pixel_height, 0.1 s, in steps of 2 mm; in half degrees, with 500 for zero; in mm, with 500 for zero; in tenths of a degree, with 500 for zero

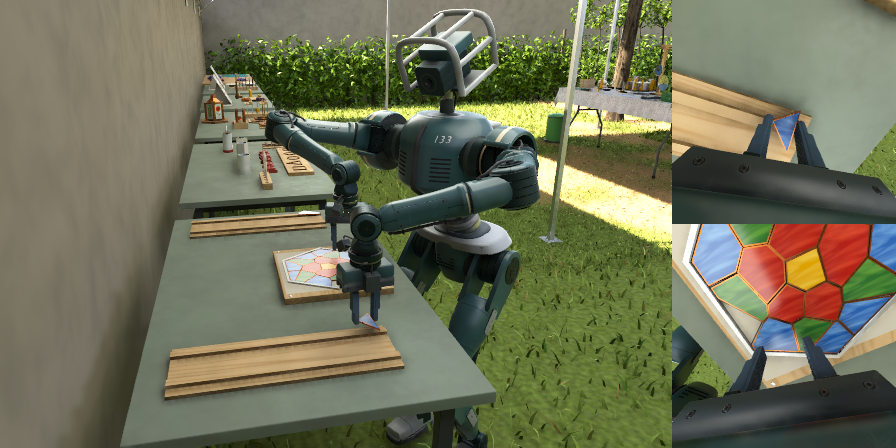R 23 553 1368, 0 100 0, -100 0 4, 52. L 56 557 982, 0 100 0, 95 0 31, 31. Base. Camera 1400, 0 34 94, 100 1 0

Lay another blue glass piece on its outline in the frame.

R329239425500520500497 L363303425500501500490 B500500500
